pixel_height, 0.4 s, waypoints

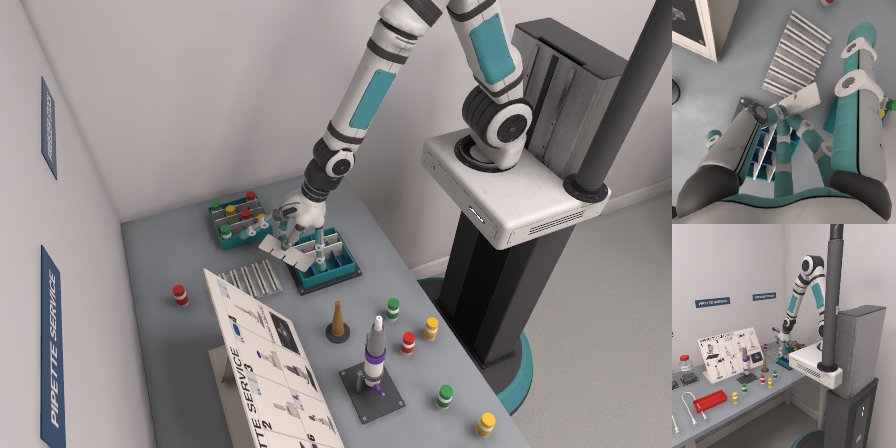R -115 820 753, -44 89 -14, 3 18 98, 2, tips 0 -7 146, 97 -31 142, 6 7 146, -6 7 148, -95 -31 143. Base. Camera 947, 0 71 71, 100 0 0

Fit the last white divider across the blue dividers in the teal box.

R302242121520470473498t500508495i503499498m495494495r506492494l495498496 B500500500
